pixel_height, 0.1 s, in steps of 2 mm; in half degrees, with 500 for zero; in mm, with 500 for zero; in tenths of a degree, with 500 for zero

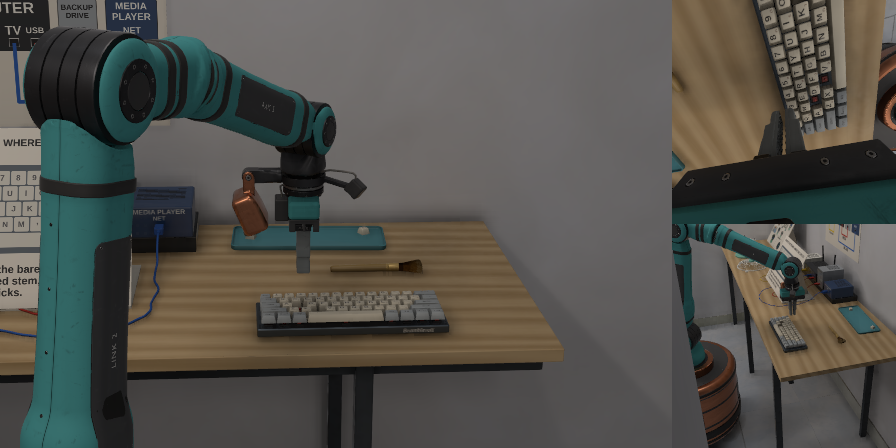R -44 645 1673, 0 100 0, 5 0 -100, 6. Base. Camera 1486, 0 33 95, 100 -1 0

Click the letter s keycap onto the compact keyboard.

R286240424500508500509
